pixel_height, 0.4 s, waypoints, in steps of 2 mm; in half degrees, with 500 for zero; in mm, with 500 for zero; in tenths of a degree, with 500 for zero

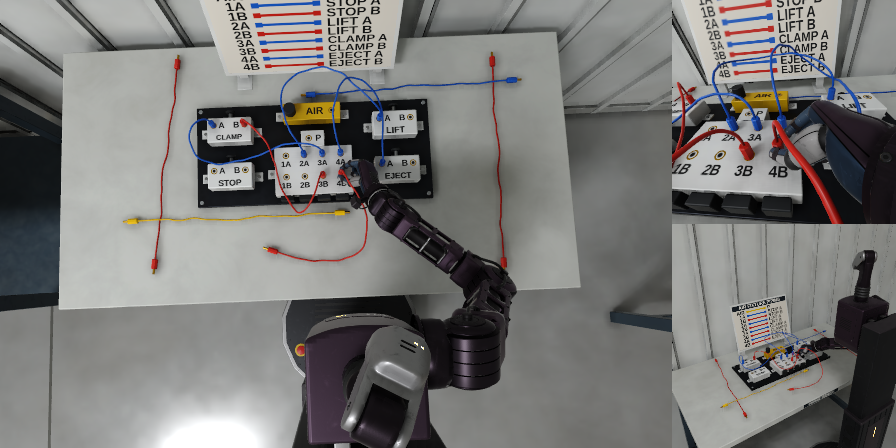R 9 1191 258, -70 70 15, 22 0 98, 2, tips 15 29 104, 14 49 105, 6 38 53, -8 36 47, -18 35 43. Base. Camera 2113, -1 99 11, 100 1 0

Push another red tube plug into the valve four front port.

R342173455499500499498t501524489i504476488m500500500r500500500l500500500 B500500500
